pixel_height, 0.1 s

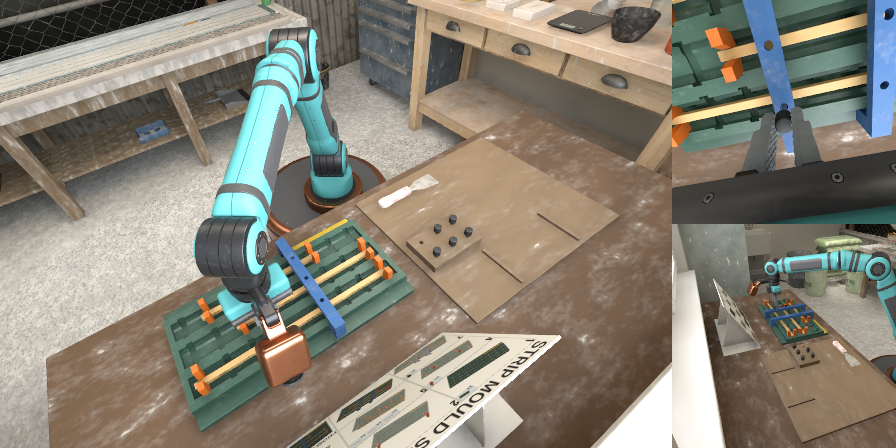R -180 593 303, 0 100 0, 84 0 54, 16. Base. Camera 695, -7 74 67, 100 9 0

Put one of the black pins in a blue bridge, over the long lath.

R270323084500500500484 B500500500
